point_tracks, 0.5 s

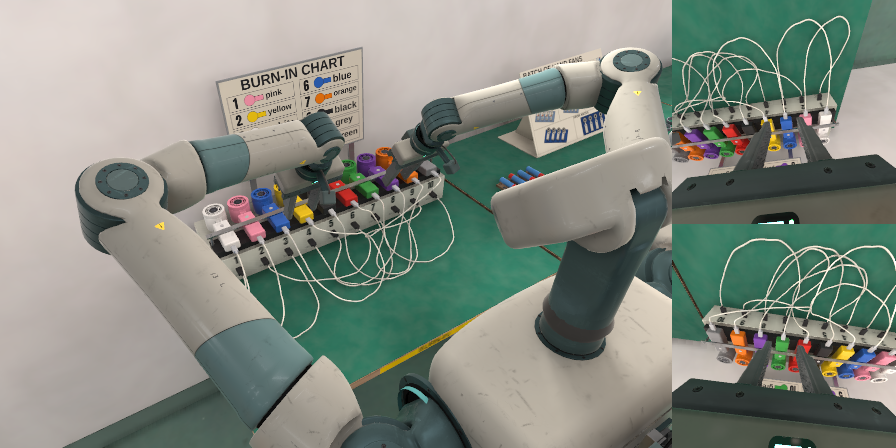R 152 -119 1148, -24 35 90, -87 34 -36, 46. L -79 -35 1005, -19 43 88, -87 34 -36, 48. Base. Camera 1657, -5 -78 -62
0: (413.8, 152.6, 1.040)
1: (405.7, 172.0, 1.160)
2: (384.3, 179.9, 1.136)
10: (306.9, 179.1, 0.899)
11: (285.4, 212.3, 0.993)
12: (313.0, 202.2, 1.017)
base: (0.000, 0.000, 0.000)

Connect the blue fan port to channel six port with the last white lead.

0: (442.8, 132.3, 1.022)
1: (434.7, 157.6, 1.140)
2: (412.1, 165.9, 1.115)
10: (306.8, 178.5, 0.898)
11: (285.0, 212.2, 0.991)
12: (313.7, 201.7, 1.016)
